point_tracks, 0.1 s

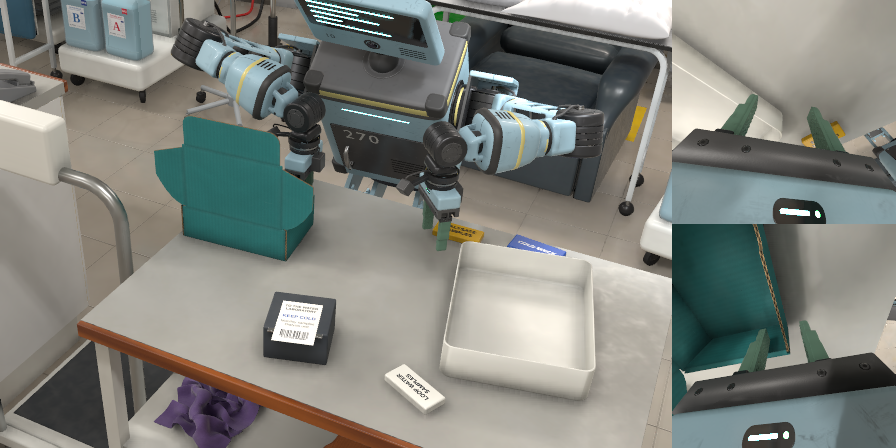R -74 -64 1989, -3 83 55, 34 -51 79, 43. L 202 20 1809, -4 83 55, -26 -54 80, 70. Base. Camera 1114, 5 -83 -55
0: (303.0, 147.9, 1.923)
1: (297.0, 201.5, 1.965)
2: (307.5, 188.0, 2.014)
10: (439.4, 182.6, 1.743)
11: (426.0, 221.0, 1.845)
12: (441.2, 245.1, 1.773)
base: (0.000, 0.000, 0.000)

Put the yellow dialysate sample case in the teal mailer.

0: (303.2, 133.1, 1.903)
1: (296.8, 188.0, 1.942)
2: (308.0, 173.9, 1.995)
10: (439.4, 182.4, 1.744)
11: (426.0, 220.9, 1.846)
12: (441.2, 244.9, 1.773)
